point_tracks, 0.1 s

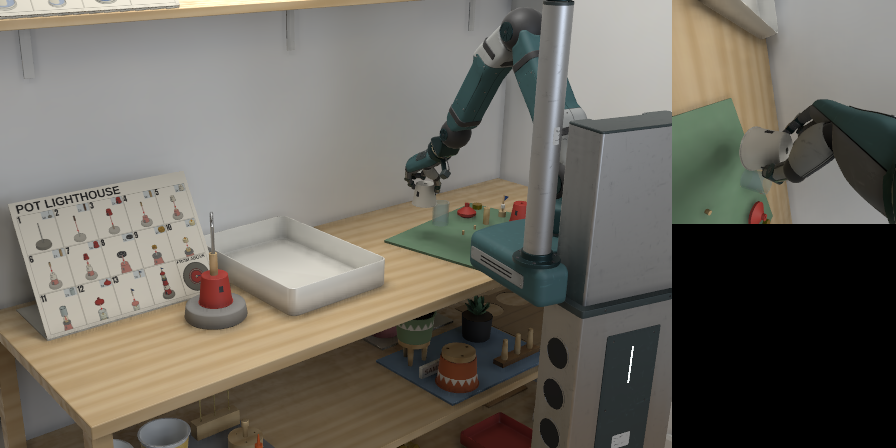R 239 -99 2300, 24 64 73, -89 -16 43, 34, tips 15 13 125, 15 79 126, 6 44 69. Base. Camera 833, 0 -94 -33
0: (415.9, 155.1, 2.212)
1: (432.8, 187.6, 2.288)
2: (414.3, 184.7, 2.311)
3: (0.015, 0.013, 0.125)
4: (0.015, 0.079, 0.126)
5: (0.006, 0.044, 0.069)
base: (0.000, 0.000, 0.000)

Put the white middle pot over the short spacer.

0: (405.2, 150.3, 2.173)
1: (418.4, 182.7, 2.255)
2: (404.4, 180.9, 2.269)
3: (0.015, 0.016, 0.125)
4: (0.015, 0.076, 0.126)
